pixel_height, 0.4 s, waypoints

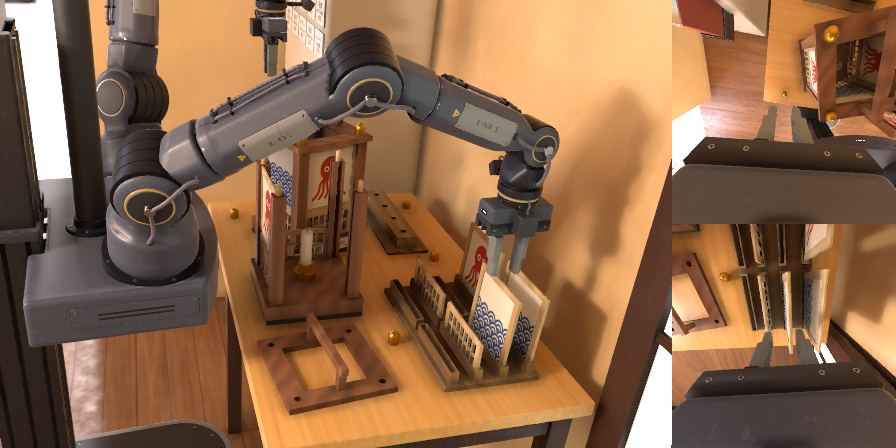R 318 557 1003, 0 100 0, 96 0 29, 32. L -126 392 1572, 1 100 0, 33 0 -95, 20. Base. Camera 756, 3 44 90, 100 -6 0

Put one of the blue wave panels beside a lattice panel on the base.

R500292148500503500500 L269068364500500500501 B500500500
